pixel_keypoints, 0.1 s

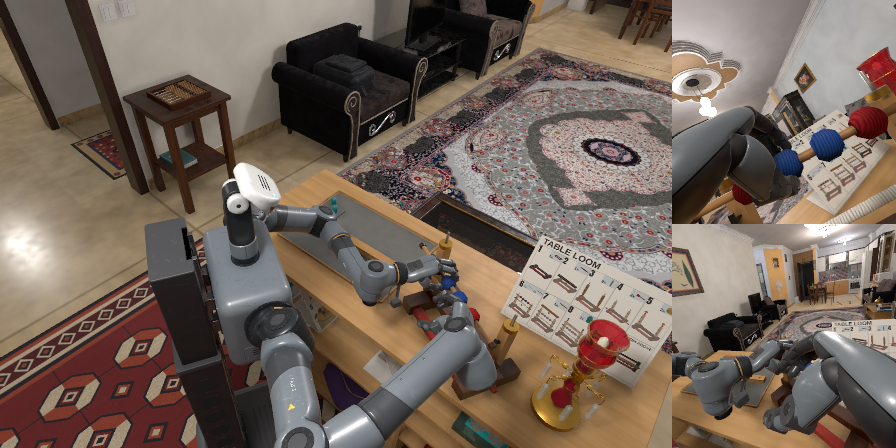R 225 210 1043, -49 10 87, 67 -60 44, 55, tips 17 11 124, 27 82 124, 6 83 124, -13 40 66. L 316 165 1256, 72 45 52, -65 69 31, 33, tips 16 -22 123, 26 -71 125, 6 -72 124, -13 -42 56. Base. Camera 1223, 2 -75 -66

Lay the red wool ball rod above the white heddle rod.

R631636500585645502602616499t500500500i500500500r500500500 L588561508609592504619578508t503473492i499515497m500514496r500500500 B500500500
